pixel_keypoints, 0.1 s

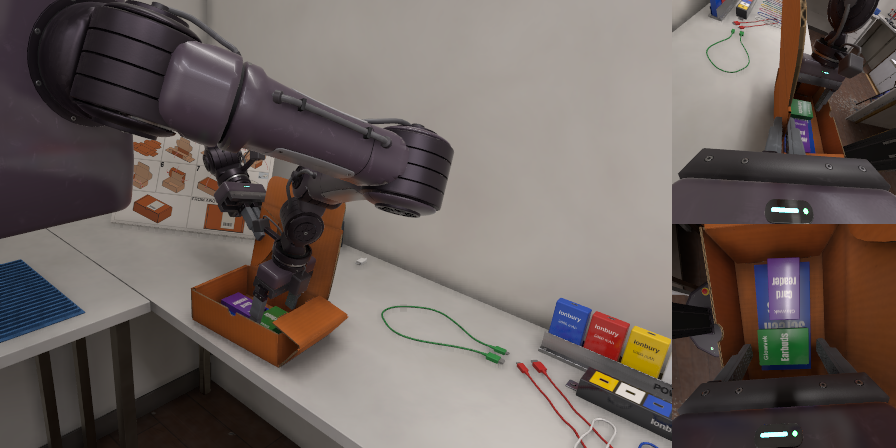R -118 166 1022, -28 82 49, 59 -25 77, 92. L -154 20 1121, 48 79 -38, -63 0 -78, 5. Base. Camera 1387, 8 -93 -37

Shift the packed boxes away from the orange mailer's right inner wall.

R451563504417654507454622502 L402447500422513502429513498
